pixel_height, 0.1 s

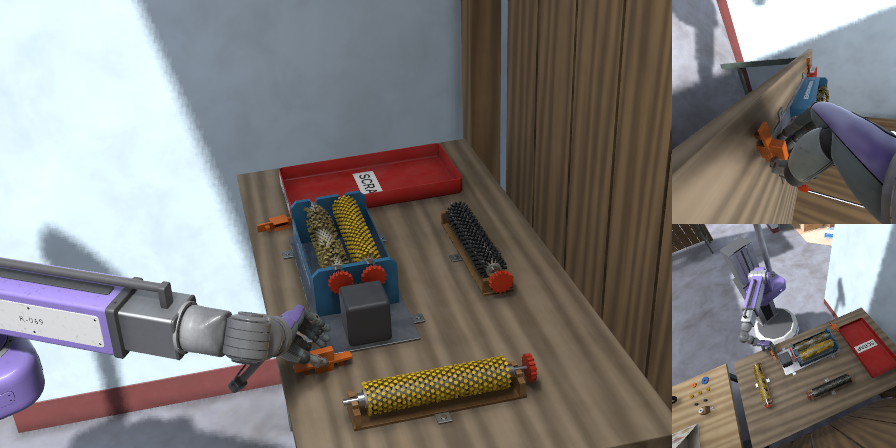R -114 1005 1289, 66 72 20, -28 -2 96, 23, tips 15 29 122, 22 68 123, 3 67 123, -13 64 119, -27 66 108. Base. Camera 1042, -4 50 86, 100 8 0

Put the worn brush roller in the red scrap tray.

R313341061500503500511t500493500i499508500m501506499r500509500l500509500 B500500500
